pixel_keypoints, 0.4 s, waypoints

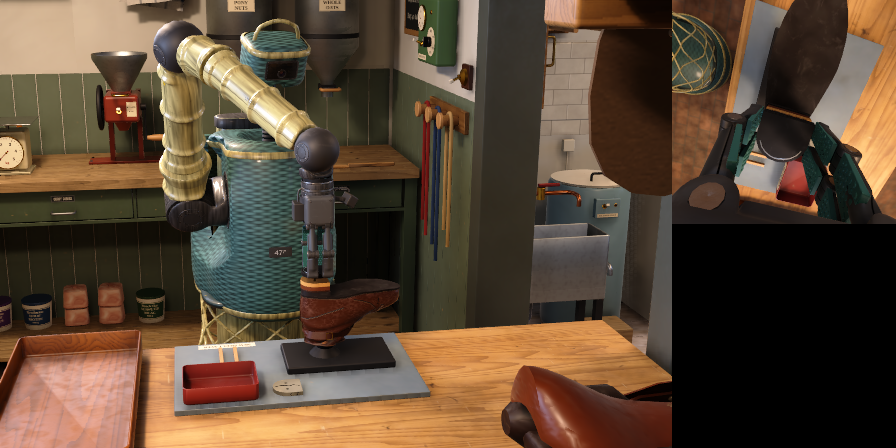R -37 80 1792, 0 96 26, 17 26 -95, 56. Camera 1629, 0 -96 -26

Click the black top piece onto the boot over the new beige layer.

R480477501479557498484572504
